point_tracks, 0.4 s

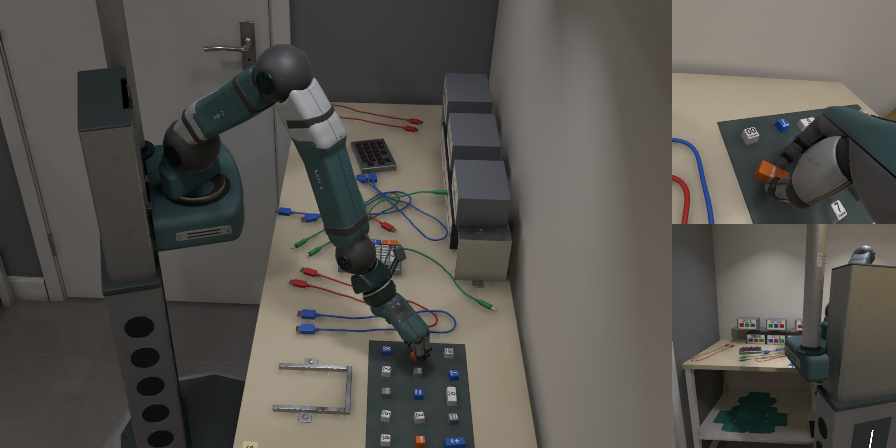R 158 244 1618, 23 68 69, 56 49 -67, 4, tips 14 33 124, 16 60 126, 6 44 68. Base. Camera 1184, 0 -80 -60
0: (406.6, 311.4, 1.535)
1: (413.1, 345.7, 1.626)
2: (420.8, 353.0, 1.610)
3: (0.014, 0.033, 0.124)
4: (0.016, 0.060, 0.126)
5: (0.006, 0.044, 0.068)
base: (0.000, 0.000, 0.000)

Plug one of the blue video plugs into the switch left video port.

0: (383.1, 319.1, 1.548)
1: (414.4, 346.2, 1.628)
2: (417.8, 353.3, 1.612)
3: (0.017, 0.038, 0.123)
4: (0.016, 0.055, 0.124)
5: (0.006, 0.044, 0.069)
